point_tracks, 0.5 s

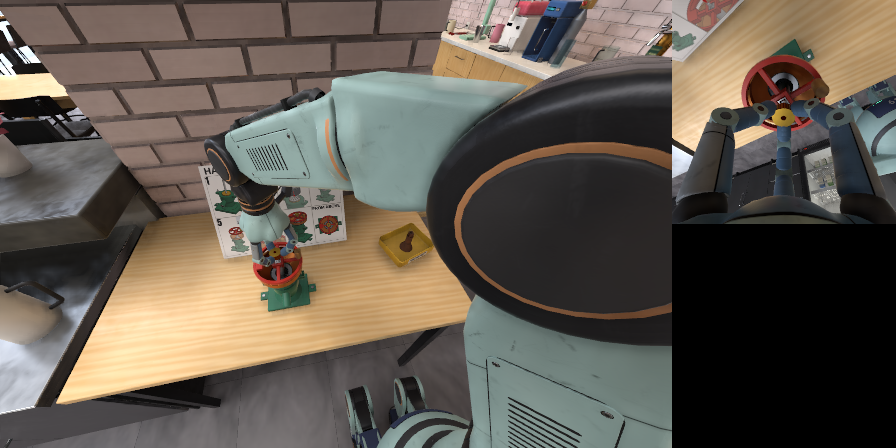R -141 65 519, -1 67 74, 62 58 -52, 21, tips 0 -19 146, 16 9 146, -16 9 146. Base. Camera 638, 0 -67 -74
0: (261.8, 215.2, 0.430)
1: (269.9, 245.6, 0.529)
2: (278.4, 257.0, 0.508)
3: (0.000, -0.019, 0.146)
4: (0.016, 0.009, 0.146)
5: (-0.016, 0.009, 0.146)
base: (0.000, 0.000, 0.000)

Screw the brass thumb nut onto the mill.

0: (263.1, 219.8, 0.438)
1: (272.5, 250.6, 0.534)
2: (277.6, 257.9, 0.521)
3: (0.000, -0.006, 0.140)
4: (0.000, 0.000, 0.137)
5: (0.001, -0.001, 0.137)
